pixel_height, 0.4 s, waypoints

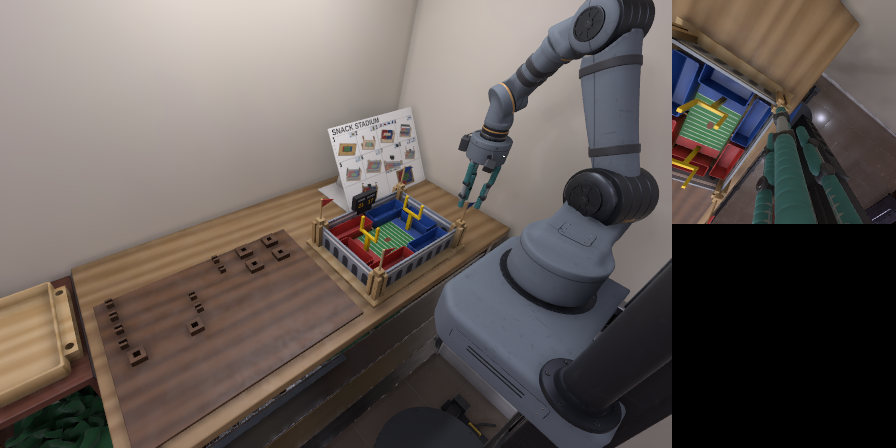R 423 535 796, 0 100 0, 90 0 44, 40. Base. Camera 719, 4 63 78, 100 -6 0

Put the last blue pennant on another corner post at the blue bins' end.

R461177260499499500546
